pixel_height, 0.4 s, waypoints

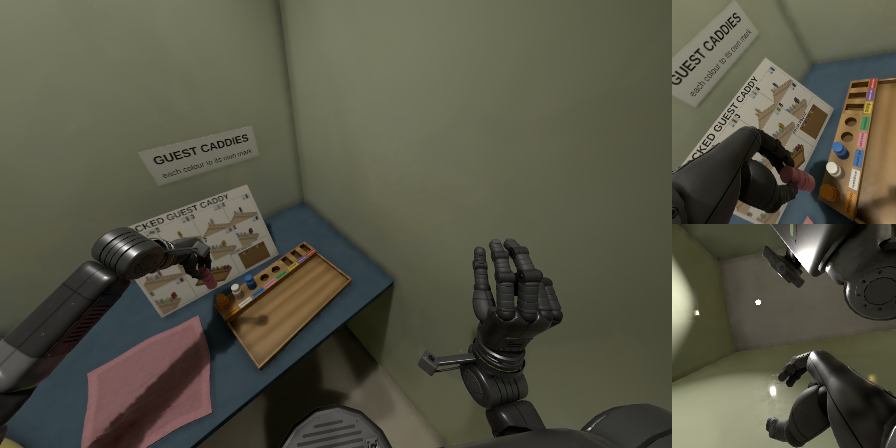R 218 246 206, -3 -55 83, -15 -82 -55, 50, tips 15 14 124, 24 79 125, 6 80 125, -10 40 66, -22 39 59. L -357 489 356, -2 100 0, 14 1 -99, 15, tips 15 -29 125, 25 -60 126, 7 -58 125, -10 -43 56, -22 -41 51. Base. Head -9 43. Camera 688, 0 68 74, 100 0 0

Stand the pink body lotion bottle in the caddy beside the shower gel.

R484250443500500500500t500500500i500500499r500500500l500500500 L200269196500500499485t501488497i498507498m500505497r500500500l501501501 B500499497
